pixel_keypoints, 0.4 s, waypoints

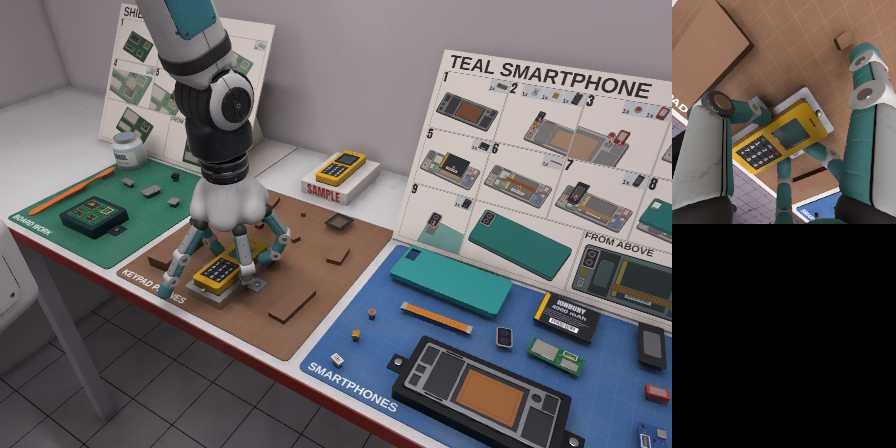R -142 55 701, -1 80 60, 85 32 -41, 56, tips 0 -37 139, 102 -33 137, 21 29 137, -21 29 137, -106 -35 135. Camera 472, -1 -81 -58

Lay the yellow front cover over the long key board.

R392444492381534494424563492t500500500i501500499m501502501r498502502l500500500
